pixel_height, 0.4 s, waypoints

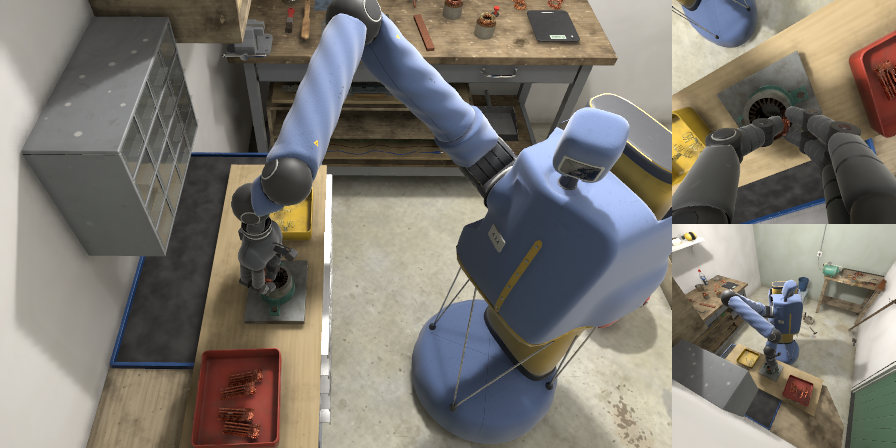R -155 1014 633, 1 100 1, -50 1 -86, 0, tips 0 -11 176, 15 11 178, -15 11 177. Camera 1143, 0 79 61, 100 0 0

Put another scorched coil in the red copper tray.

R261261208500502505500t500528484i500478489m500479490
